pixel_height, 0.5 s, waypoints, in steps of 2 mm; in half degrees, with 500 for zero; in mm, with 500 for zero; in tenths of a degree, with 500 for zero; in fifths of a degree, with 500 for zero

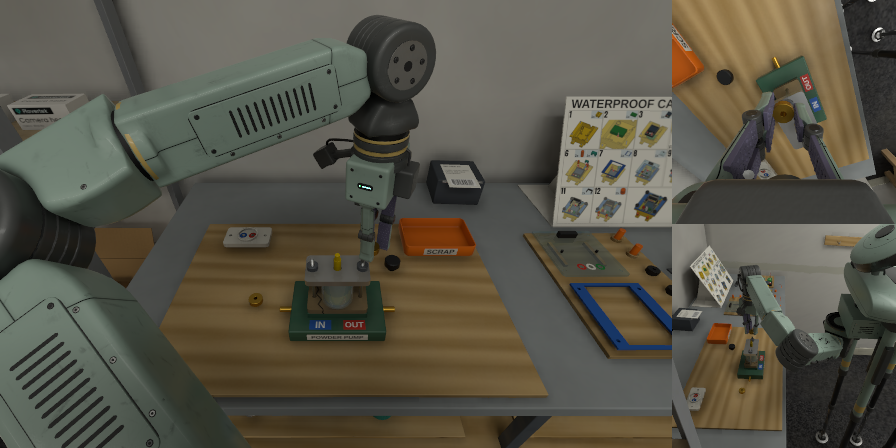R 52 316 347, 0 100 0, -44 0 -90, 22. Base. Head 0 39. Camera 1357, 0 63 78, 100 0 0

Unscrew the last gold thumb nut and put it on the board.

R417260492499619501492 B500500500
